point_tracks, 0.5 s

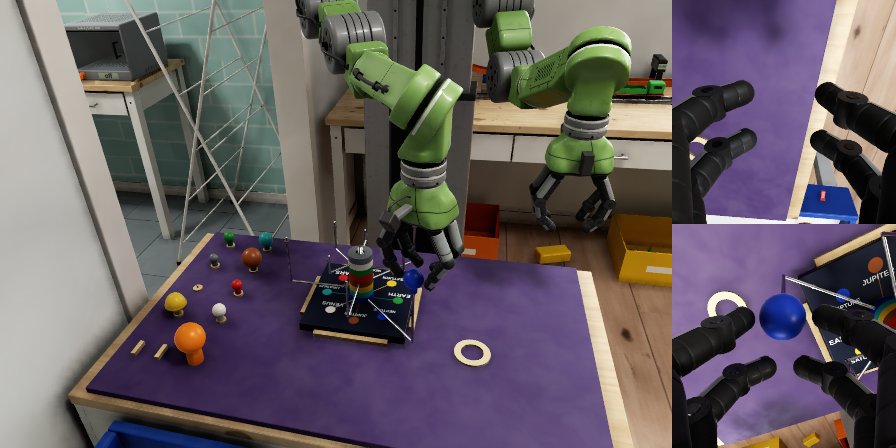R 125 68 773, 6 85 52, -78 -28 56, 36, tips 18 -26 146, 18 26 146, -18 14 143, -18 -14 143. L 375 -8 852, 6 85 52, 99 3 -16, 38, tips 19 27 146, 18 -27 146, -18 -27 146, -18 27 146. Base. Camera 1408, -6 -85 -52
0: (421.5, 197.4, 0.711)
1: (436.1, 275.2, 0.757)
2: (403.2, 262.6, 0.788)
3: (0.018, -0.026, 0.146)
4: (0.018, 0.026, 0.146)
5: (-0.018, 0.014, 0.143)
6: (-0.018, -0.014, 0.143)
10: (578.9, 150.1, 0.789)
11: (584.2, 218.7, 0.847)
12: (546.4, 217.6, 0.856)
13: (0.019, 0.027, 0.146)
14: (0.018, -0.027, 0.146)
15: (-0.018, -0.027, 0.146)
16: (-0.018, 0.027, 0.146)
base: (0.000, 0.000, 0.000)

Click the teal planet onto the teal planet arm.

0: (421.4, 191.9, 0.705)
1: (437.6, 271.2, 0.750)
2: (401.6, 257.6, 0.784)
3: (0.018, -0.029, 0.147)
4: (0.018, 0.030, 0.147)
5: (-0.018, 0.028, 0.147)
6: (-0.018, -0.027, 0.147)
10: (580.4, 145.1, 0.784)
11: (585.5, 214.4, 0.842)
12: (547.6, 213.4, 0.852)
15: (-0.018, -0.026, 0.146)
